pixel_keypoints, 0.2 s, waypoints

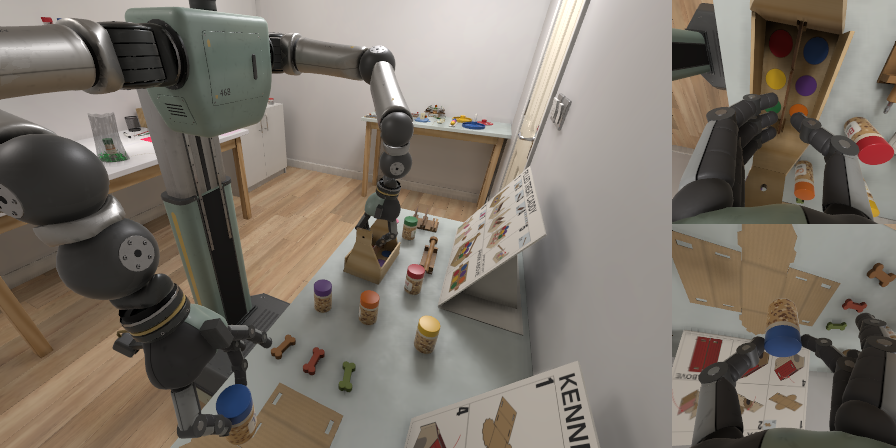R -136 225 388, 32 83 46, 10 -51 86, 39, tips 0 -30 145, 23 84 142, 0 26 146, -23 84 142. L 107 44 846, -15 81 56, 90 35 -26, 14, tips 0 17 144, 23 -16 146, 0 -15 146, -23 -15 146. Base. Camera 566, 2 -86 -51

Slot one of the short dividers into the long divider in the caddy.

R343666501388783518401733485t500505499i500500500m500492498r500500500 L556453506552513502538508492t500503501i500498501m500497501r500498501
